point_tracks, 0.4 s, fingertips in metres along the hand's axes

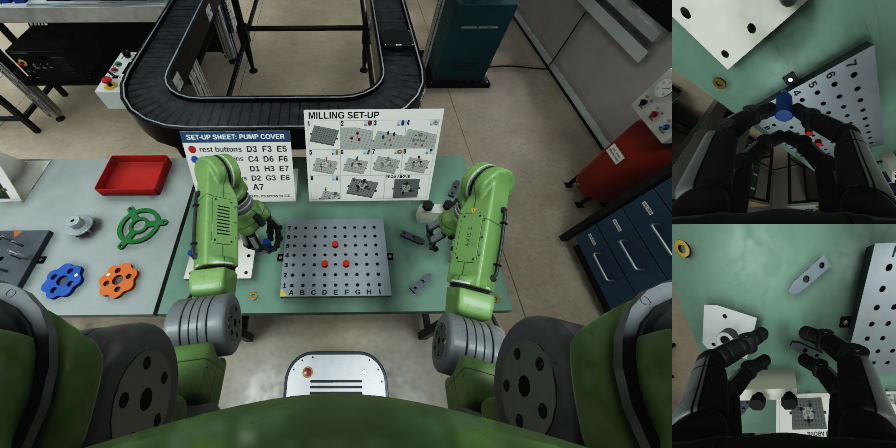R 299 50 765, 0 50 87, -100 0 0, 34, tips 18 -25 146, 18 25 147, -18 25 147, -18 -25 147. L -182 55 767, 27 64 72, 57 -71 41, 14, tips 18 15 146, 18 -15 146, -18 -4 146, -18 6 146. Base. Head 0 60. Camera 809, 0 -50 -87
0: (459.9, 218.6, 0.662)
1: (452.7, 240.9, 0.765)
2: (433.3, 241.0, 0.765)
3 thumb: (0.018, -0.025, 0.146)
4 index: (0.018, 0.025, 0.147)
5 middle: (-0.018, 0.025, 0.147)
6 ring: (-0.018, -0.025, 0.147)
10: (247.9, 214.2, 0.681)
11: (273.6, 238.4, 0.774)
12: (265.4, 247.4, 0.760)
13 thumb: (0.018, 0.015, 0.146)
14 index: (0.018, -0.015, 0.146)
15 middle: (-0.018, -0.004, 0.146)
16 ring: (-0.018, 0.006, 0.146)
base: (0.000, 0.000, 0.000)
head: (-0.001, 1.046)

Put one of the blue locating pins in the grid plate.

0: (459.9, 218.6, 0.661)
1: (452.7, 240.9, 0.765)
2: (433.2, 241.0, 0.765)
10: (292.8, 217.1, 0.690)
11: (312.1, 241.5, 0.782)
12: (308.2, 247.1, 0.773)
13 thumb: (0.018, 0.002, 0.140)
14 index: (0.018, 0.003, 0.138)
15 middle: (-0.018, 0.014, 0.136)
16 ring: (-0.018, -0.011, 0.136)
head: (-0.001, 1.045)
